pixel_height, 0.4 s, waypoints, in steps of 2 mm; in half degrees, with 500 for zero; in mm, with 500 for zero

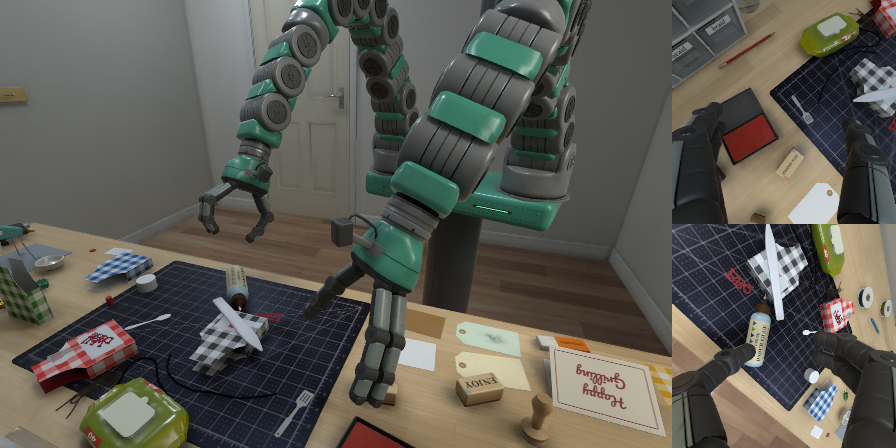R -200 274 587, -26 84 -47, -71 -49 -50, 60, tips 0 -39 137, 12 38 138, -12 38 138. L -3 280 306, -50 82 -28, -42 5 90, 126, tips 0 75 146, 12 -74 147, -12 -74 147. Camera 1171, -1 40 92, 100 1 0

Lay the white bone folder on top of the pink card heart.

done
